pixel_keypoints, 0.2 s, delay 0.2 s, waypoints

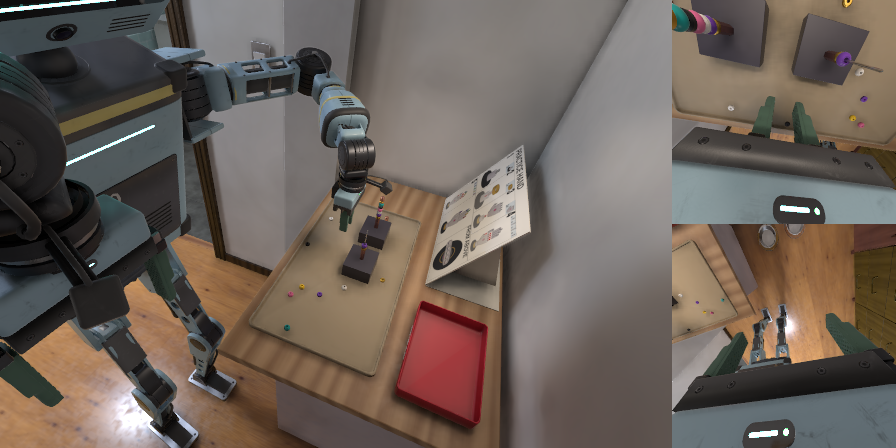R -209 102 320, -9 74 67, -46 56 -69, 110. L 27 -3 918, -9 75 65, -37 58 -72, 26. Base. Camera 710, 9 -74 -66

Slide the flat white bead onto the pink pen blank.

R219525497332590498204754497 L503434607496491600502478597 B500500500
